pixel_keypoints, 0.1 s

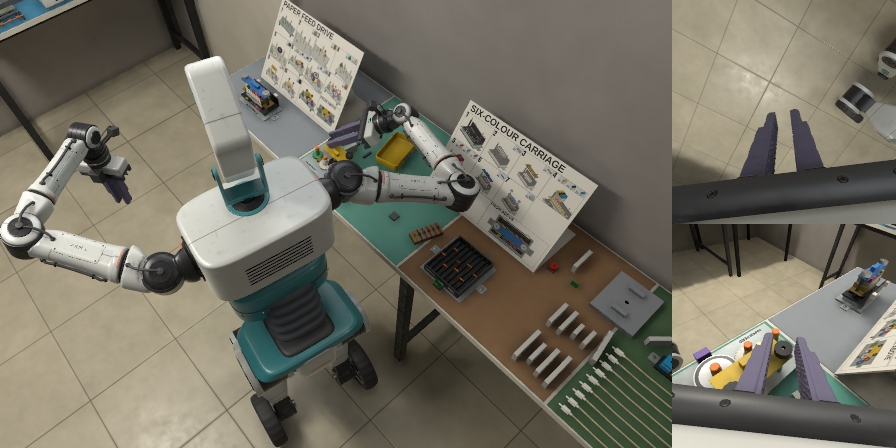R -11 -266 1700, -82 19 54, 17 -82 55, 30. L -618 -75 1569, 6 57 82, 97 15 -17, 19. Base. Camera 2150, -6 -57 -82

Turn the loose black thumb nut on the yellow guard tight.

R526353495494381499497364500 L271420500 B500500500
